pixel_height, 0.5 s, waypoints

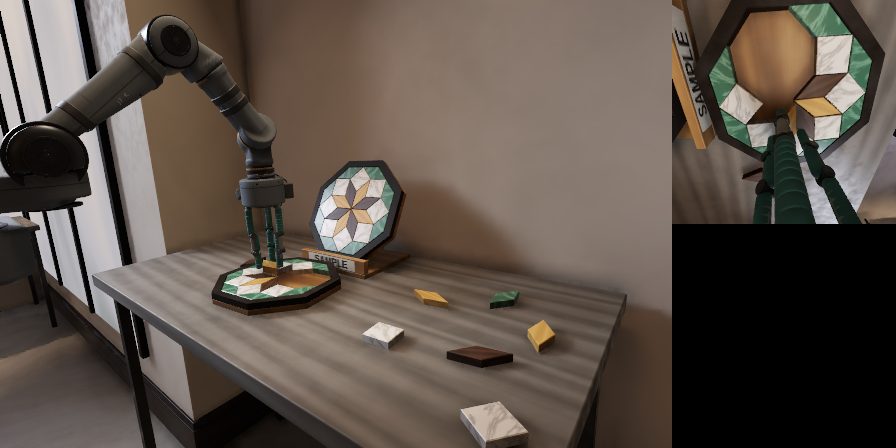R -176 262 864, 0 100 1, 1 1 -100, 41. Base. Camera 317, -1 21 98, 100 6 0

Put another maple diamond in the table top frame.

R270264043500500500497 B500500500
